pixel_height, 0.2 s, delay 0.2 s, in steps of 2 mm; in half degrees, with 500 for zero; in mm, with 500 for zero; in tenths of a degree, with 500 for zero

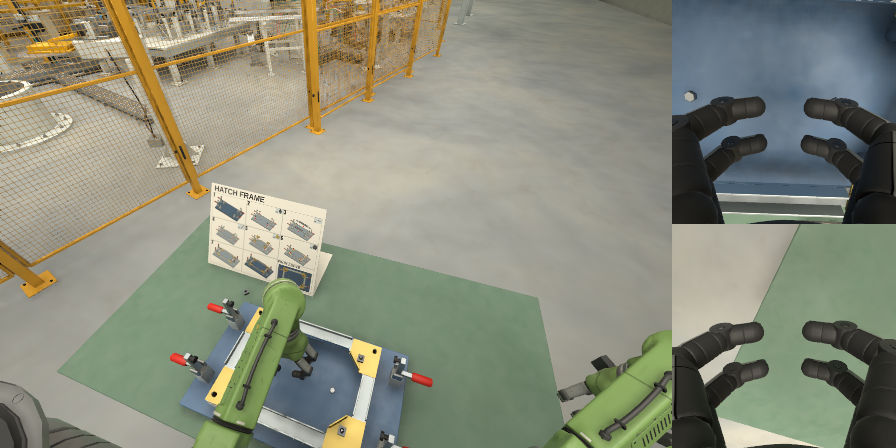R 528 690 149, 0 100 0, -98 0 -20, 29, tips 18 -23 131, 18 22 130, -18 23 130, -18 -22 130. L -117 742 243, -5 99 -16, -95 0 30, 29, tips 19 23 131, 18 -22 131, -18 -22 131, -18 23 131. Base. Camera 1680, 0 70 71, 100 0 0

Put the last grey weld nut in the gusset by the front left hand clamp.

R581403495500500500499t500500500i500501500m500499500r500500500 L277323481506455499501t500500500i500500500m500500500r500500500 B500500500
